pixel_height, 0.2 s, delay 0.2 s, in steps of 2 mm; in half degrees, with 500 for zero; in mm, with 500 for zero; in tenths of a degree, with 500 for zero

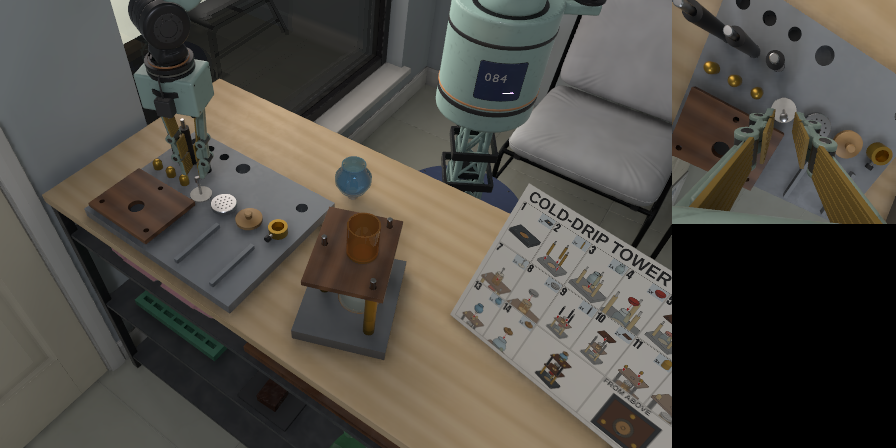R -300 834 929, 1 100 0, 97 0 -25, 28. Base. Camera 1774, 1 74 67, 100 -1 0

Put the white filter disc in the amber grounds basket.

R194168464500500501500 B500500500
